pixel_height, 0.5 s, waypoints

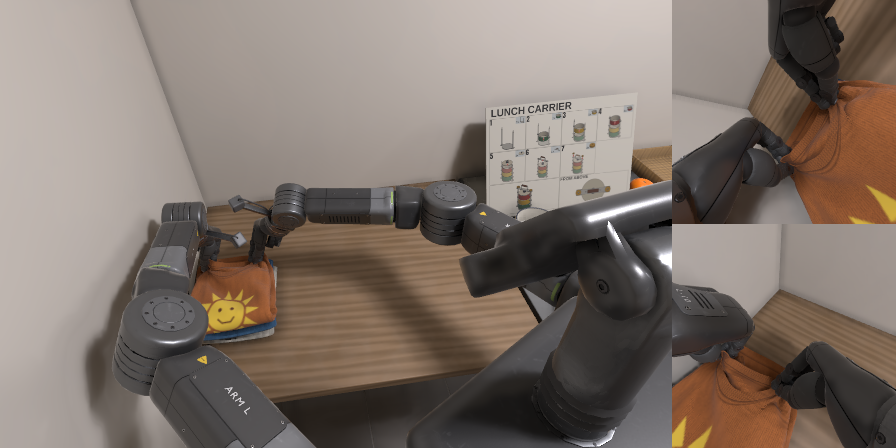R -224 694 611, -36 87 -33, -27 24 93, 0, tips 14 44 124, 24 45 124, 3 47 126, -10 43 56, -22 42 51. L -337 694 596, -30 94 -16, -11 -20 -97, 0, tips 14 -39 125, 25 -51 126, 7 -52 126, -10 -43 55, -22 -42 51. Base. Camera 764, -3 69 72, 100 4 0

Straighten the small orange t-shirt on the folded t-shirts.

R254254077t503520492i496492497m502491495r500500499l501499500 L206260077t503477491i496510496m499510495r500500500l500500500 B500500500
